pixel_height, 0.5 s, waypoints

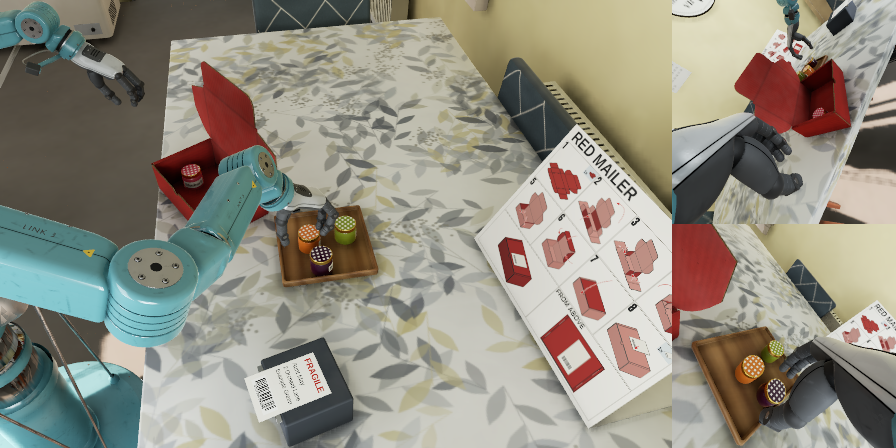R -67 728 691, -5 100 -3, 86 6 51, 60, tips 15 10 125, 21 84 125, 4 84 125. L -484 669 1055, 17 98 13, -97 14 21, 30, tips 15 -24 124, 21 -69 125, 4 -69 125. Base. Camera 831, -1 71 70, 100 1 0

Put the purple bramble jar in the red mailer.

R318237096500504499501t500500500i500500500m500500500 L125099162500500500501t500500500i500500500m500501500 B500500500
